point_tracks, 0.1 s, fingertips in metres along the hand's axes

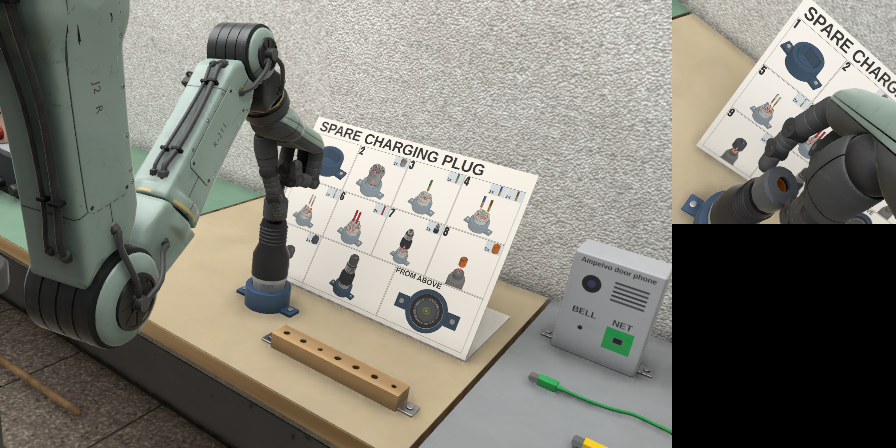R -89 -34 967, -12 93 36, 56 -24 79, 5, tips 0 39 148, 41 73 151, 8 54 84, -13 51 74. Camera 504, 12 -93 -36
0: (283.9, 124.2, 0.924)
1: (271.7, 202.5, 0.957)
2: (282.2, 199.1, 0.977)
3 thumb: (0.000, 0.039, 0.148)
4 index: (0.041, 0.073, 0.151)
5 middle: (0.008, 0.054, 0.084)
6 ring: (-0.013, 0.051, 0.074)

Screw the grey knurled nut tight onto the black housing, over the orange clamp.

0: (283.8, 124.2, 0.924)
1: (272.8, 202.1, 0.959)
2: (281.1, 199.4, 0.975)
3 thumb: (0.007, 0.041, 0.148)
4 index: (0.035, 0.069, 0.149)
5 middle: (0.008, 0.054, 0.083)
6 ring: (-0.013, 0.051, 0.073)
